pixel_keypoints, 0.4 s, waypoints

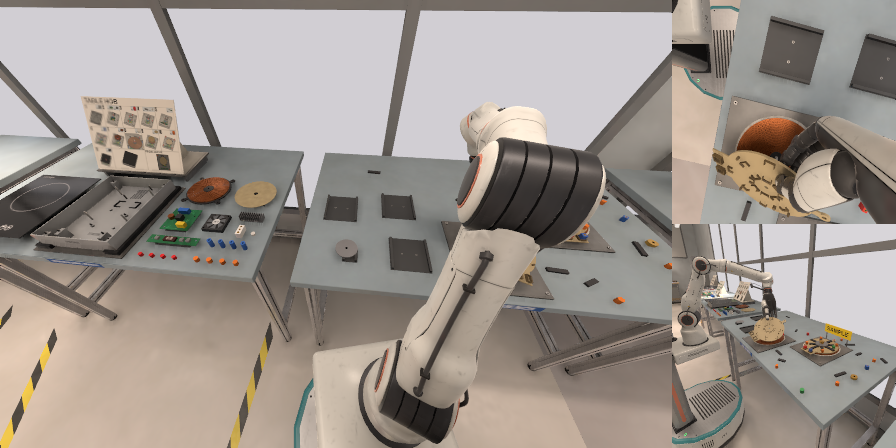R 494 -9 664, 76 64 6, -42 43 80, 0, tips 23 72 171, 29 92 177, 6 92 176, -18 90 171, -39 95 155. Base. Head -8 47. Camera 631, 0 -68 -73

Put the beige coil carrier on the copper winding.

R624463541655498541649502540t501518491i500486496m500497498r501499500l500500500 B500500500 E501500
